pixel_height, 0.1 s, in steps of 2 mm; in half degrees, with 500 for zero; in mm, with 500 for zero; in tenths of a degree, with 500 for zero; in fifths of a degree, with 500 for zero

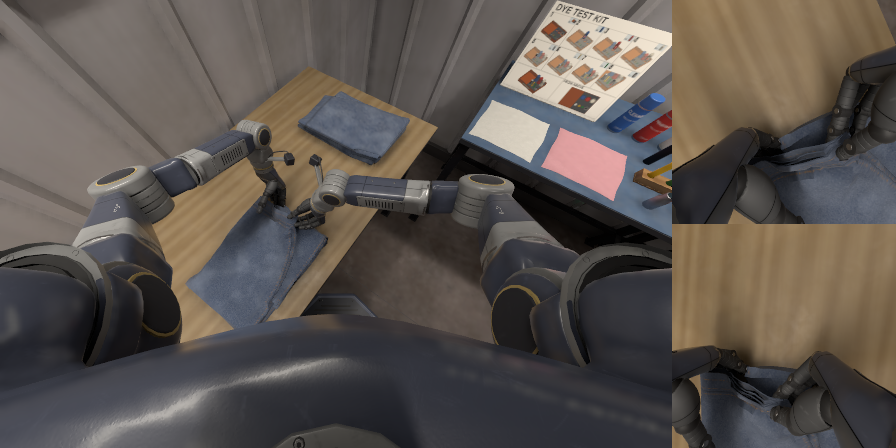R -132 641 311, -85 51 -16, 43 83 36, 3, tips 15 34 126, 21 52 126, 4 53 126, -13 47 122, -27 49 109. L -212 654 345, -24 59 -77, -35 -79 -50, 96, tips 15 12 123, 21 -105 124, 4 -106 126, -13 -107 121, -28 -105 102. Base. Head 0 66. Camera 1538, 0 91 41, 100 0 0

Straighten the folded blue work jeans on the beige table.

R296216448498497501497t501519494i499490496m500495497r500500500l500500500 L272206442500500500500t500500501i500500500m500500500r500500500l500500500 B500500500
